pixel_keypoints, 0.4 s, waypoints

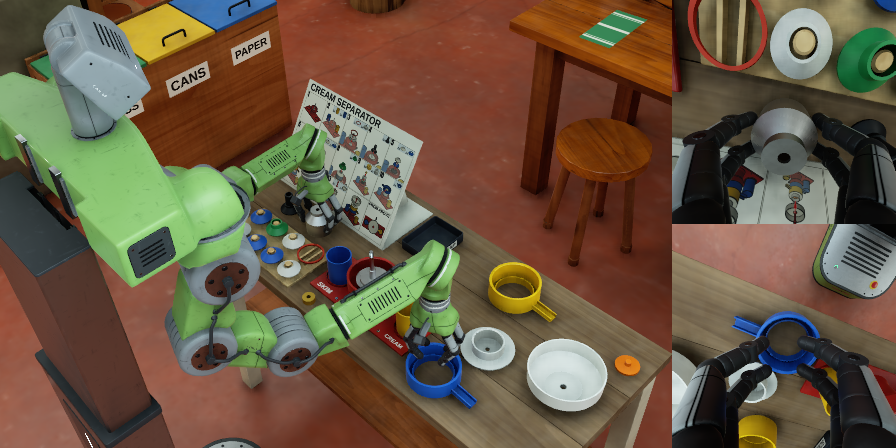R 201 261 1639, 7 73 68, -90 -24 36, 30, tips 19 -23 146, 18 23 147, -18 23 147, -18 -23 146. L -44 -12 2091, 8 74 67, -79 -37 49, 60, tips 19 38 146, 18 -37 146, -18 -37 146, -18 37 146. Base. Camera 2174, -7 -73 -68

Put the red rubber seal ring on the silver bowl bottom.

R597630500606691501586682499i500500500m500499499r500500500 L475421473468463478491488470t500508500i500492500m500491500r500509500 B500500500
